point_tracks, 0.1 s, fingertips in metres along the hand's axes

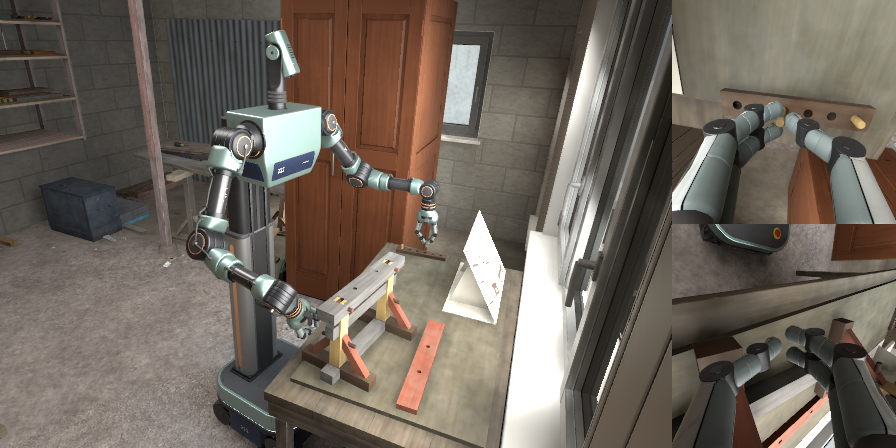R -76 316 1336, 31 52 80, 33 -84 43, 3, tips 0 -11 146, 12 10 147, -12 9 147. L 395 72 1904, 1 93 38, -95 -10 28, 1, tips 0 9 146, 12 -9 147, -12 -8 147. Base. Camera 915, 3 -92 -40
0: (295.6, 311.5, 1.240)
1: (309.0, 329.0, 1.331)
2: (311.6, 321.9, 1.341)
3 thumb: (0.000, -0.011, 0.146)
4 index: (0.012, 0.010, 0.147)
5 middle: (-0.012, 0.009, 0.147)
10: (426.7, 213.9, 1.859)
11: (422.5, 239.1, 1.907)
12: (427.2, 239.7, 1.901)
13 thumb: (0.000, 0.009, 0.146)
14 index: (0.012, -0.009, 0.147)
15 middle: (-0.012, -0.008, 0.147)
base: (0.000, 0.000, 0.000)

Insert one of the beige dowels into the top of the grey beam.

0: (295.6, 311.6, 1.240)
1: (309.0, 329.1, 1.331)
2: (311.6, 322.0, 1.341)
3 thumb: (0.000, -0.010, 0.146)
5 middle: (-0.012, 0.010, 0.147)
10: (424.7, 210.3, 1.822)
11: (422.7, 236.8, 1.864)
12: (427.6, 236.8, 1.860)
13 thumb: (0.000, 0.007, 0.145)
14 index: (0.012, -0.006, 0.146)
15 middle: (-0.012, -0.007, 0.146)
